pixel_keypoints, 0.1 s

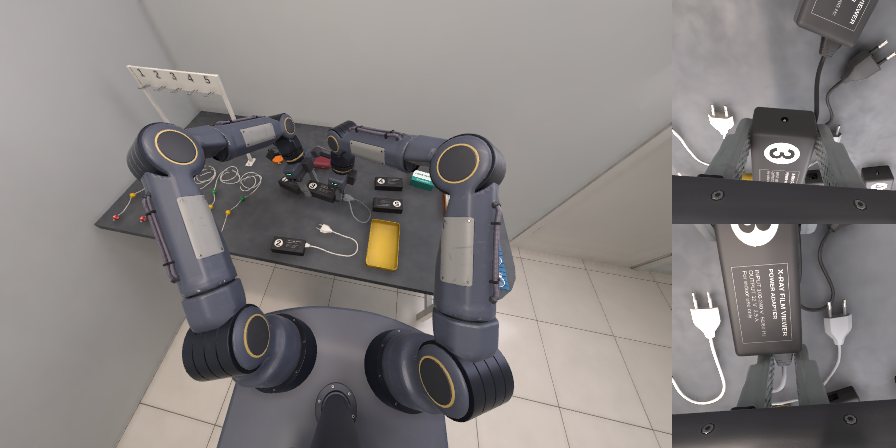R 15 -102 764, -2 53 85, 38 -78 50, 17. L -85 -129 783, 33 62 71, 39 -77 50, 51. Camera 689, 0 -54 -84

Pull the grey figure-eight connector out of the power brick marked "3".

R511417497507461500510452493 L457400501475438490471448515
